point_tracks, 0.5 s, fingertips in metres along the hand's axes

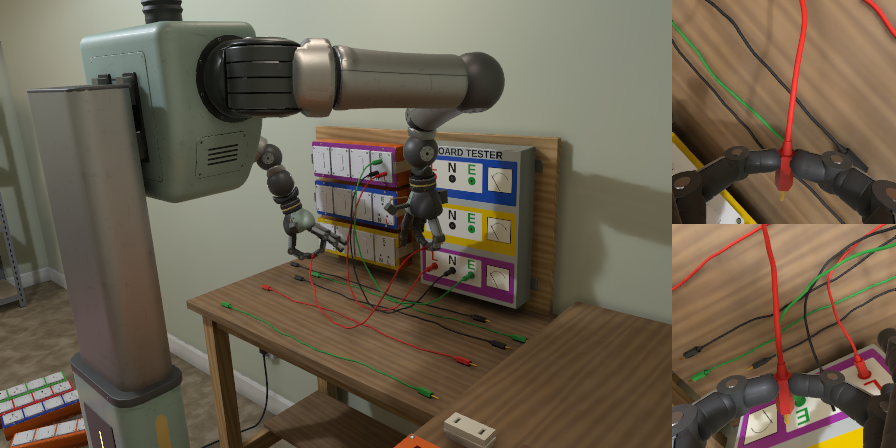R 215 57 1318, 12 93 34, -37 -27 89, 6, tips 0 -13 129, 23 78 145, 0 10 131, -23 84 142. L -63 95 1624, 40 90 17, -91 36 22, 5, tips 0 13 129, 23 -87 140, 0 -10 131, -23 -94 137. Base. Camera 626, -6 -96 -28
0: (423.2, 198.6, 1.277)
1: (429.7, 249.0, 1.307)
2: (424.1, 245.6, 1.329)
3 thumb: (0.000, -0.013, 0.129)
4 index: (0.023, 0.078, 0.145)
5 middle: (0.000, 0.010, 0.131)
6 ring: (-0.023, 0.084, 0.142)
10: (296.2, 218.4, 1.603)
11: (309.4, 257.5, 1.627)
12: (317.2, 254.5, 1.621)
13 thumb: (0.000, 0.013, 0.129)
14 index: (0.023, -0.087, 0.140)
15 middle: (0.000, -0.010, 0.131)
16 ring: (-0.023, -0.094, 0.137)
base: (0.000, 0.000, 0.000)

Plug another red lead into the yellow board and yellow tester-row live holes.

0: (420.6, 187.4, 1.323)
1: (426.7, 235.7, 1.356)
2: (420.9, 233.8, 1.372)
3 thumb: (0.000, -0.002, 0.122)
4 index: (0.023, 0.077, 0.145)
5 middle: (0.000, -0.007, 0.119)
6 ring: (-0.023, 0.078, 0.144)
10: (317.2, 220.2, 1.605)
11: (333.6, 258.7, 1.617)
12: (338.9, 256.5, 1.606)
13 thumb: (0.000, -0.004, 0.117)
14 index: (0.023, -0.084, 0.142)
15 middle: (0.000, 0.017, 0.110)
16 ring: (-0.023, -0.092, 0.138)
